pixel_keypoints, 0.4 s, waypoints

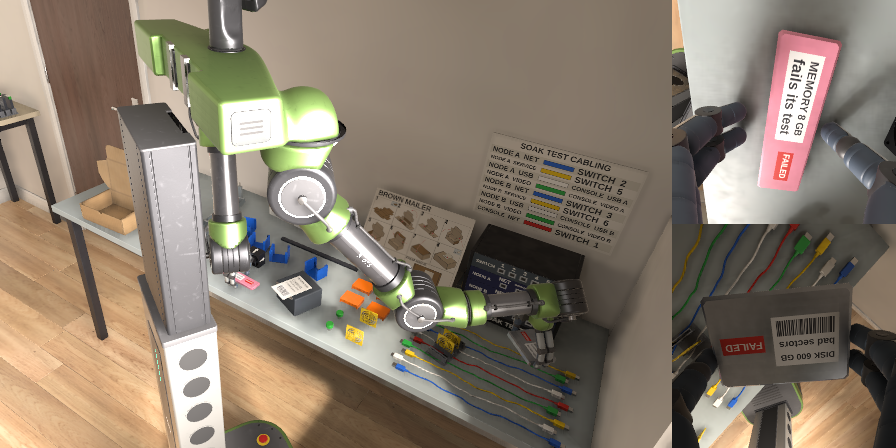R 496 312 1259, 1 83 55, 22 54 -81, 105, tips 0 -63 146, 12 59 147, -12 59 147. L -345 191 1752, -7 84 54, 49 -44 76, 62, tips 0 40 146, 12 -39 147, -12 -39 147. Base. Camera 1143, 7 -84 -54

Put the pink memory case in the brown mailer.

R700628500679656495702703504t500513502i500488501m500487501 L403538500410570498397586502t500493500i500506500m500506500 B500500500
